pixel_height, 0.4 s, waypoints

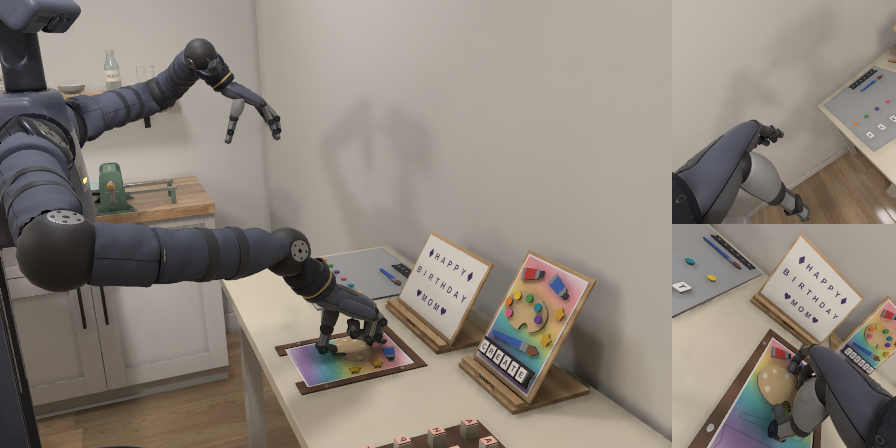R 9 491 895, 0 100 0, 94 0 35, 33, tips 16 14 109, 16 79 109, 6 45 63, -10 43 57, -22 42 52. L -208 215 1455, 0 100 0, -95 0 -30, 96, tips 15 12 123, 21 -106 124, 4 -106 125, -13 -107 122, -28 -104 102. Camera 495, -1 29 96, 100 4 0

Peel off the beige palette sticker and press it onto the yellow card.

R351350003500500500504t500498503i500503505m500500501r500500501l500500501 L252136280
